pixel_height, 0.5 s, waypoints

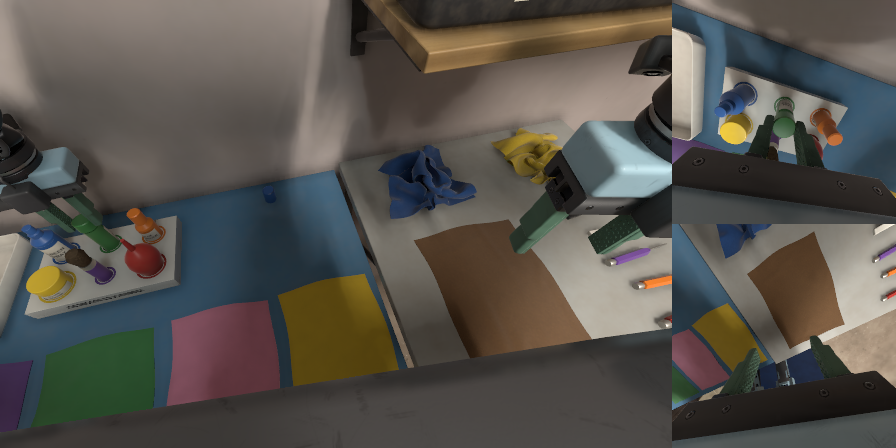R 222 245 147, 0 100 2, 100 0 -1, 70. L -416 393 273, -1 100 -1, 94 1 35, 29. Base. Head -8 56. Camera 477, 0 83 56, 100 0 0

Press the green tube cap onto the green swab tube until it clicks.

R563238232 L084223075500500500472 B500500500 E500500
